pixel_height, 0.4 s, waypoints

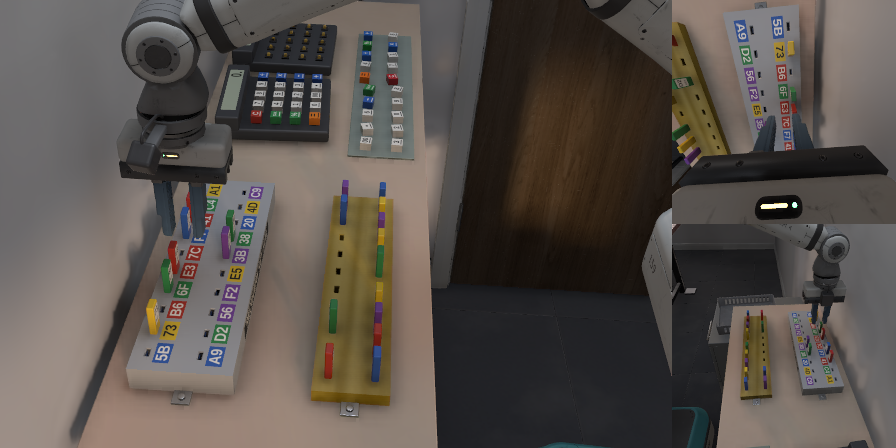R -156 560 712, -1 100 0, -100 -1 6, 23. Camera 636, 2 62 79, 100 -3 0

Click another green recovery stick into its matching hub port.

R310258079500500499500
